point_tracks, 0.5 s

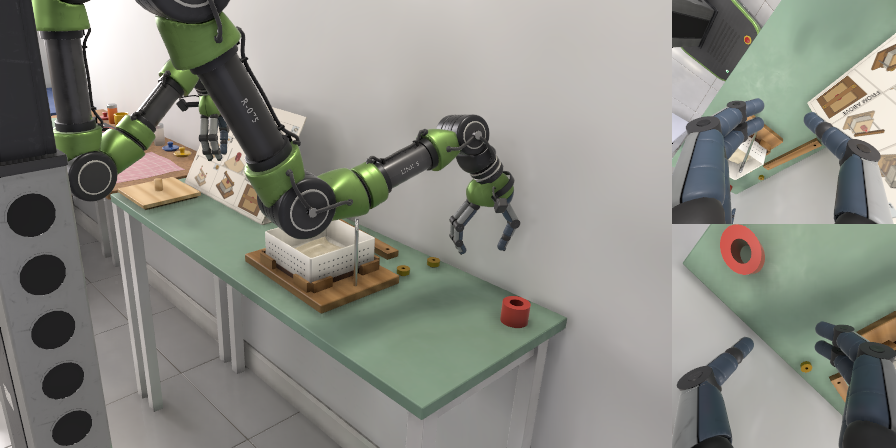R 289 39 1223, -4 91 42, -99 1 -14, 68, tips 0 -43 146, 12 42 147, -12 42 146. L -281 -175 1478, 6 94 32, 18 -33 93, 44, tips 0 31 146, 12 -30 147, -12 -30 147. Base. Camera 631, 1 -92 -39
0: (489.7, 186.4, 1.172)
1: (501.8, 242.3, 1.229)
2: (459.3, 243.2, 1.217)
3: (0.000, -0.043, 0.146)
4: (0.012, 0.042, 0.147)
5: (-0.012, 0.042, 0.146)
10: (211.3, 99.6, 1.439)
11: (222.4, 147.2, 1.508)
12: (212.9, 153.0, 1.448)
13: (0.000, 0.031, 0.146)
14: (0.012, -0.030, 0.147)
15: (-0.012, -0.030, 0.147)
base: (0.000, 0.000, 0.000)

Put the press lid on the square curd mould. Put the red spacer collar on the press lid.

0: (533.6, 218.8, 1.106)
1: (548.6, 278.7, 1.151)
2: (501.4, 277.5, 1.154)
3: (0.000, -0.043, 0.145)
4: (0.012, 0.043, 0.147)
10: (179.6, 91.1, 1.533)
11: (187.6, 135.5, 1.606)
12: (184.2, 141.3, 1.547)
13: (0.000, 0.032, 0.146)
